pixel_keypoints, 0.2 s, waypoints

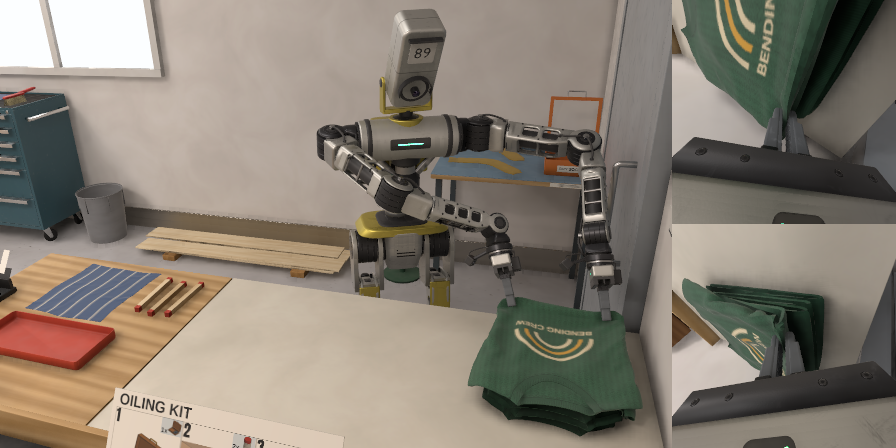R 459 204 1553, 15 95 -26, 33 20 92, 6. L 671 229 1474, 2 98 -22, 32 20 93, 7. Base. Camera 1729, -4 -91 -40

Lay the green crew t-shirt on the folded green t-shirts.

R663549501673614503673615498 L762564500767636498767635503 B500500500
